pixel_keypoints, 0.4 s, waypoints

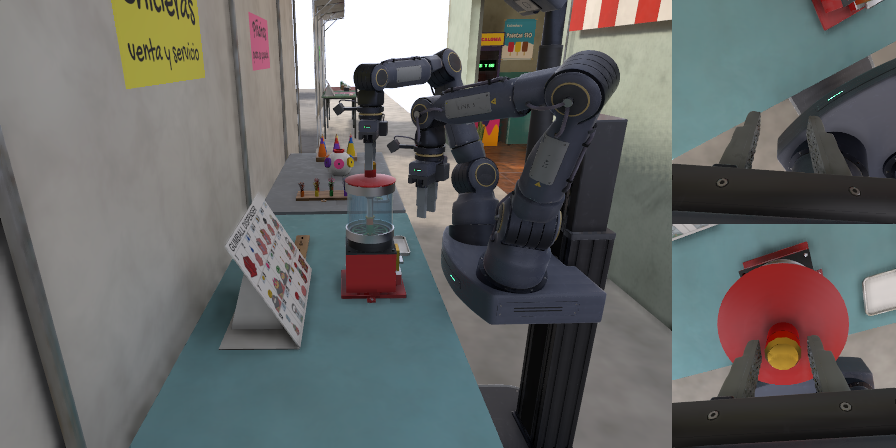R 93 -164 1243, 2 94 34, 21 -34 92, 41. L 213 -34 1073, 2 94 35, 58 -30 76, 42. Base. Camera 641, -2 -94 -34

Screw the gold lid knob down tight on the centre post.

R532329495530399495534393495 L591402500594472500583482500 B500500500
